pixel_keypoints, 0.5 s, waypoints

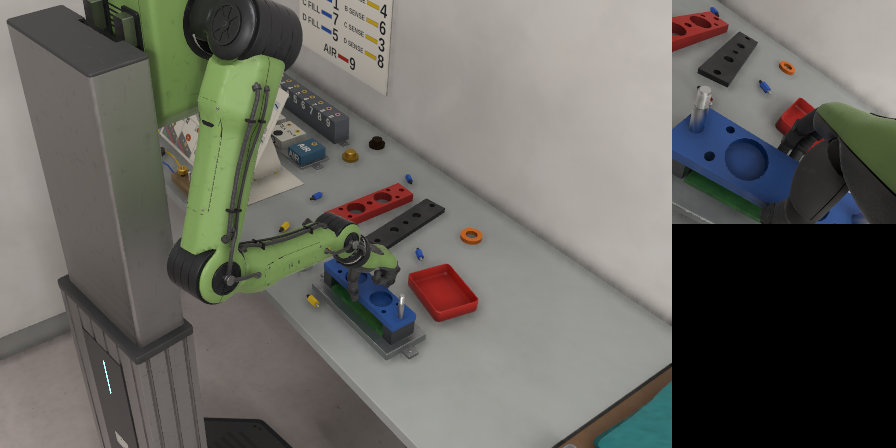R 66 127 1524, -5 77 63, 81 -34 47, 52, tips 15 13 125, 24 80 125, 7 80 125, -10 43 56. Base. Camera 1085, 2 -80 -60

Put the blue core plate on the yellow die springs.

R537525501513607498549582503t500492500i500507500m500509500r500498506 B500500499
